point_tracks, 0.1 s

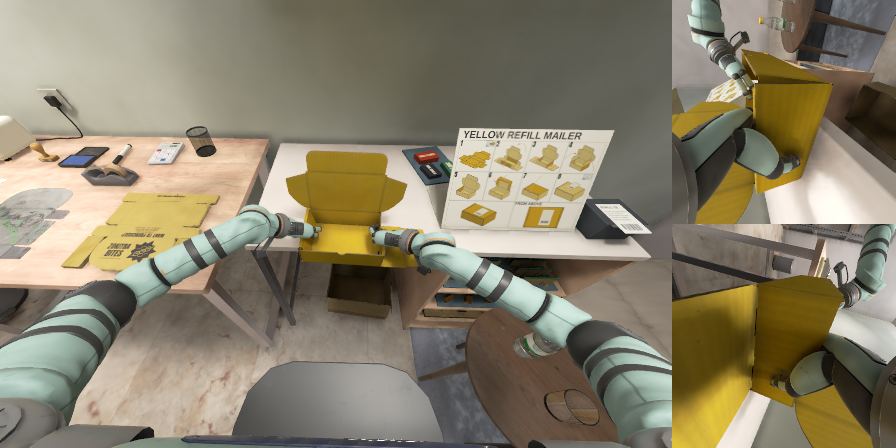R 130 21 679, -2 -29 96, -100 -3 -3, 0, tips 12 33 104, 17 43 105, 1 43 104. L -86 24 691, 5 3 100, -100 -6 6, 15, tips 13 -27 103, 17 -55 104, 3 -54 104. Base. Head 1 47. Camera 574, 0 -64 -77
0: (387.7, 244.9, 0.565)
1: (381.2, 230.0, 0.680)
2: (374.7, 229.8, 0.679)
3: (0.012, 0.033, 0.104)
4: (0.017, 0.043, 0.105)
5: (0.001, 0.043, 0.104)
10: (298.6, 231.0, 0.572)
11: (301.4, 230.4, 0.692)
12: (312.6, 231.0, 0.690)
13: (0.013, -0.027, 0.103)
14: (0.017, -0.055, 0.104)
15: (0.003, -0.054, 0.104)
base: (0.000, 0.000, 0.000)
head: (0.024, 0.813)

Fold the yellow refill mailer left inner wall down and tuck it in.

0: (387.3, 245.0, 0.570)
1: (381.1, 230.6, 0.685)
2: (374.6, 230.4, 0.685)
3: (0.020, 0.059, 0.091)
4: (0.016, 0.022, 0.094)
5: (0.004, 0.035, 0.100)
10: (299.4, 230.5, 0.574)
11: (301.8, 230.2, 0.695)
12: (313.1, 230.9, 0.693)
13: (0.013, -0.026, 0.103)
14: (0.017, -0.056, 0.104)
15: (0.003, -0.055, 0.104)
